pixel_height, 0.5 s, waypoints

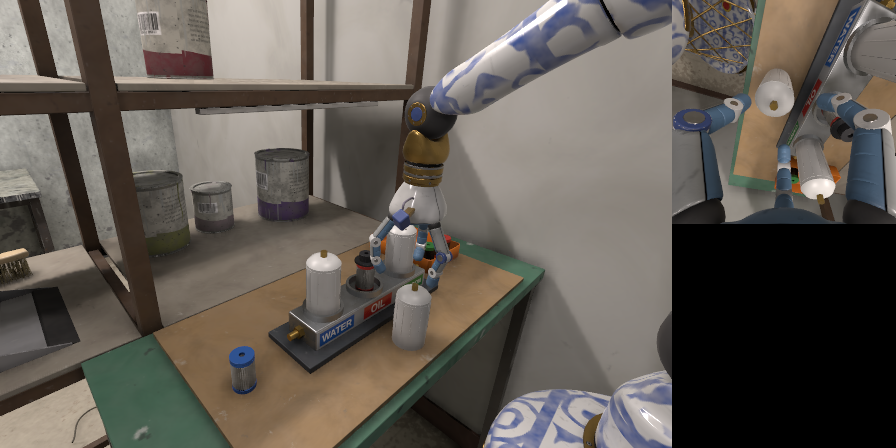R 136 298 540, -1 100 0, -53 -1 84, 83, tips 0 -50 147, 43 25 147, -43 25 147. Base. Camera 460, 1 38 92, 100 -3 0

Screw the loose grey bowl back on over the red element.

R416271155499487499501t500500500i500500500m500500500
